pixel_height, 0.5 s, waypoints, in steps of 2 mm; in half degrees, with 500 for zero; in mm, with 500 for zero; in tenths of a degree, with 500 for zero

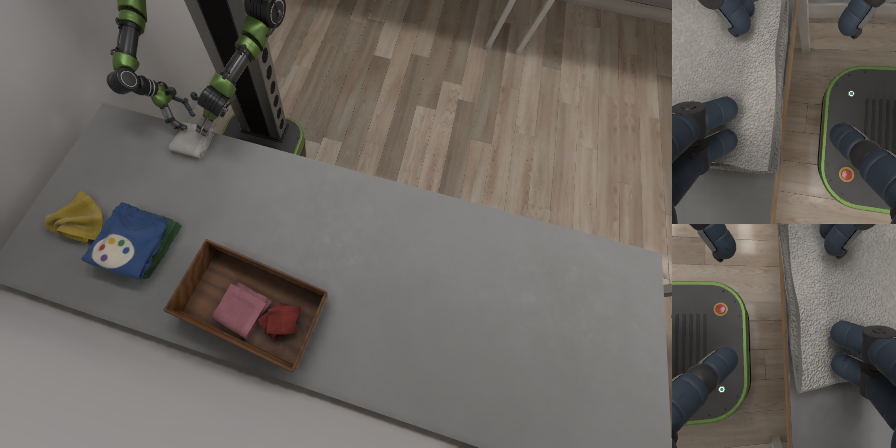R -584 1027 808, 47 83 -29, -25 -19 -95, 60, tips 0 -39 145, 12 38 146, -12 38 146. L -502 1026 784, -56 83 -2, 26 20 95, 59, tips 0 39 145, 12 -37 146, -12 -38 146. Base. Camera 1835, 1 94 34, 100 -1 0

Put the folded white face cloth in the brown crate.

R190112404500503500501t500500500i500500500m500499500 L210118405501503500501t500500500i500500500m500501500 B500500500
